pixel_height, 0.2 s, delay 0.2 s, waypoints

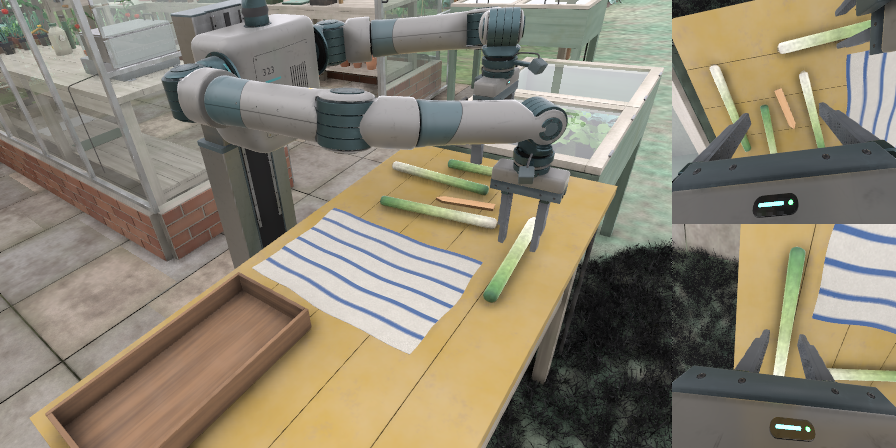R 325 578 742, -1 100 0, -81 0 59, 53. L 315 462 952, 0 100 0, -64 0 -77, 128. Base. Camera 636, -5 56 83, 100 9 0

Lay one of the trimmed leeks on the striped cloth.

R514247036500500499497 L489145174500500500500 B500500500
